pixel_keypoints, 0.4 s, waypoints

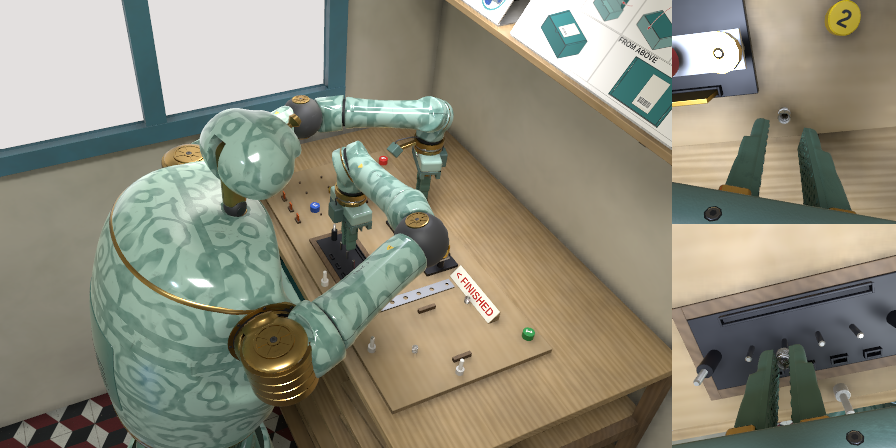R 28 38 1499, -3 76 65, 41 60 -68, 10. L 207 -81 1651, -3 76 65, -9 -64 76, 25. Base. Camera 1080, 2 -76 -65

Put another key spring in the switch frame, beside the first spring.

R513465502509523500513532504 L589396508582449507585466507 B500500500
